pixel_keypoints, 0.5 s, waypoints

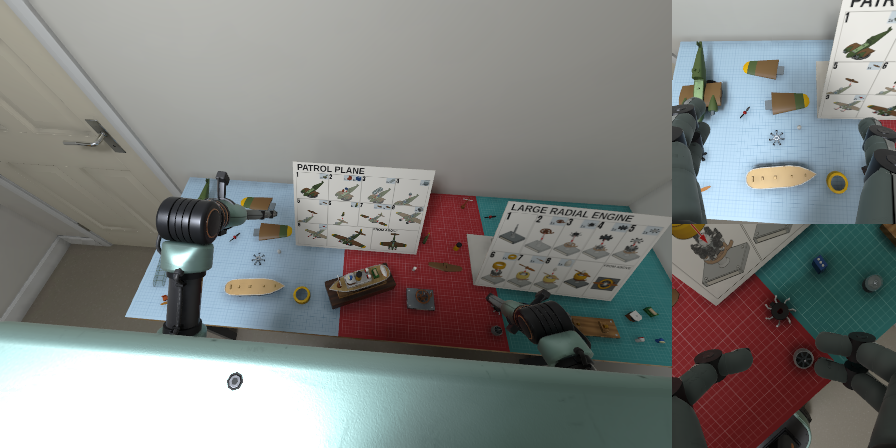R 476 247 750, 29 23 93, 71 60 -37, 48, tips 0 -33 130, 12 32 130, -12 32 130. L -228 -34 652, -1 -12 99, 99 13 3, 126, tips 0 75 145, 12 -74 147, -12 -74 147. Base. Camera 863, 0 -51 -86

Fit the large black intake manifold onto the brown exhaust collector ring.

R687604611654608584675631588t500500500i500500500m500500500 L386483502 B500500500
